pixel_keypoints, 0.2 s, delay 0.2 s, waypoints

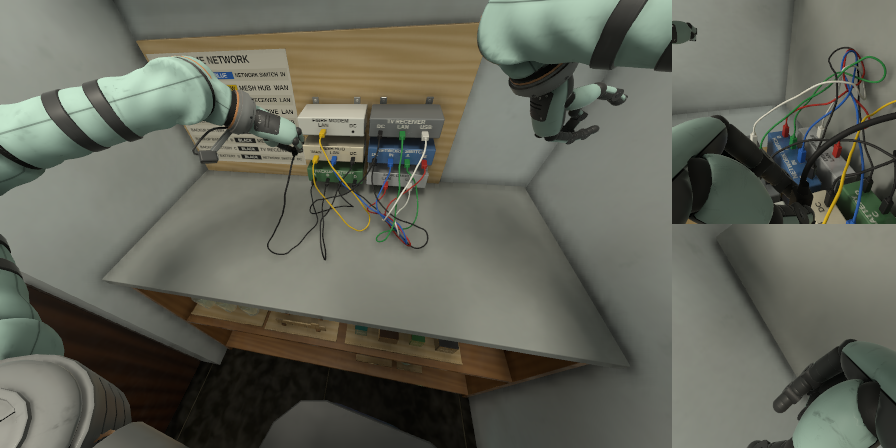R 373 -152 314, 100 -5 6, -1 68 73, 16, tips 13 20 105, 13 59 106, 6 37 62. L -86 -157 468, 16 3 99, -98 -9 16, 2, tips 13 -29 105, 13 -48 107, 5 -38 53. Base. Head 18 37. Camera 502, -6 -67 -74

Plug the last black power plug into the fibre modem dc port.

R682340502772319508753353497t500500500i500500500m500500500 L492334536499377526506377528t502490497i502510496m500500500 B500500500 E499500
